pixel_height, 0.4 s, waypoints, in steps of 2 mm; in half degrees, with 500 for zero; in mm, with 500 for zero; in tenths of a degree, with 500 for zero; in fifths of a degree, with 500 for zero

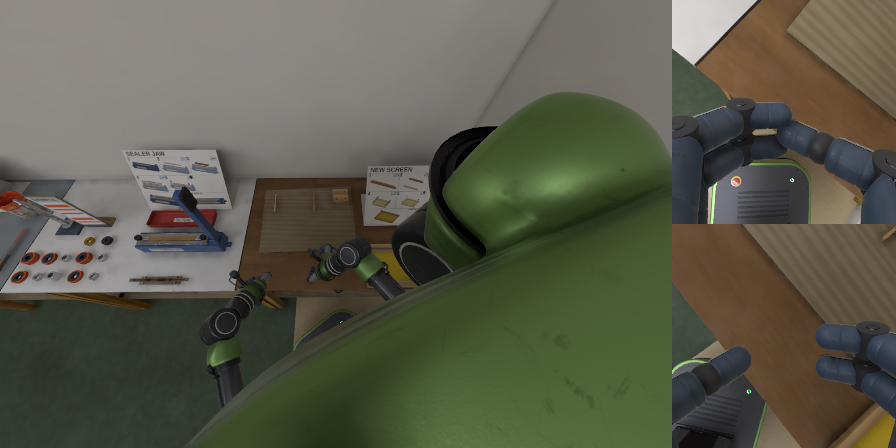R -70 776 262, -37 82 44, 54 -20 82, 40, tips 0 -29 130, 12 28 130, -12 28 131. L -274 773 193, -22 82 53, 82 -14 56, 0, tips 0 4 130, 12 -4 131, -12 -4 131. Base. Head -37 62. Camera 1794, 0 88 47, 100 0 0

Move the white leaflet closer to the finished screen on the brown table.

R316260509500500500541t500474515i500526515m500526515 L256279511500500500501t500500500i500501500m500501499 B500500500
